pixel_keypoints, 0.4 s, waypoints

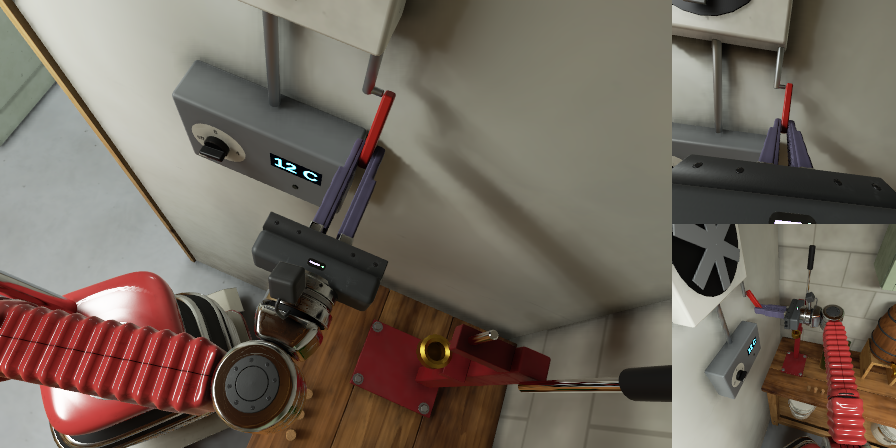R 35 -78 510, 38 -84 40, 92 39 -5, 12. Camera 1961, 10 -36 -93

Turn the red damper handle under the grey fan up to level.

R482559370517399376535409378
